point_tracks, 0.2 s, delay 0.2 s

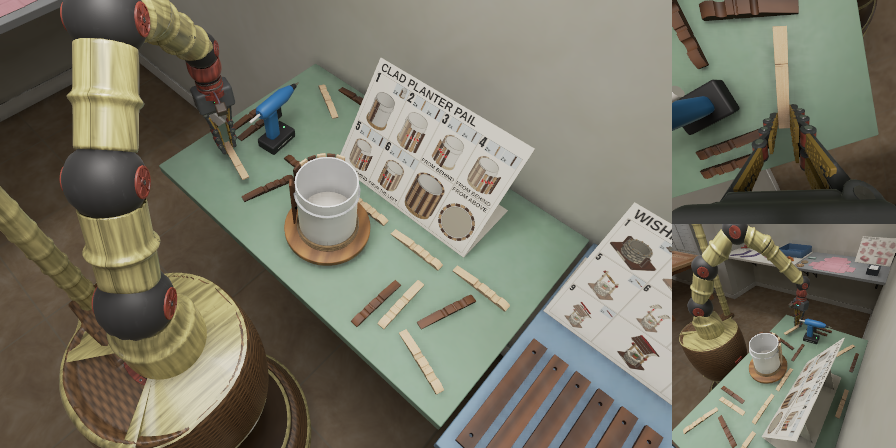R -295 -221 1294, 4 62 79, -88 39 -26, 18. Base. Camera 1001, 0 -55 -83
0: (215.1, 105.0, 1.200)
1: (232.4, 138.5, 1.299)
2: (219.0, 143.5, 1.289)
base: (0.000, 0.000, 0.000)

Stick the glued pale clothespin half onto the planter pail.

0: (216.2, 114.1, 1.184)
1: (243.5, 152.4, 1.252)
2: (232.3, 159.5, 1.239)
